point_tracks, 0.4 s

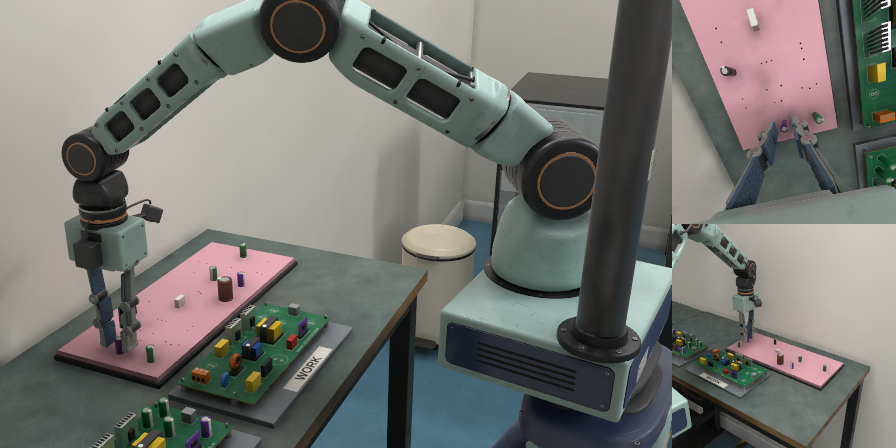R -321 161 1156, 0 92 39, 92 16 -37, 26. Base. Camera 630, 0 -92 -39
0: (108.2, 259.0, 1.109)
1: (104.5, 329.2, 1.165)
2: (129.9, 335.8, 1.148)
base: (0.000, 0.000, 0.000)

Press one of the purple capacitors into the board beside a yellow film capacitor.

0: (108.8, 262.8, 1.112)
1: (105.0, 332.7, 1.167)
2: (130.3, 339.4, 1.150)
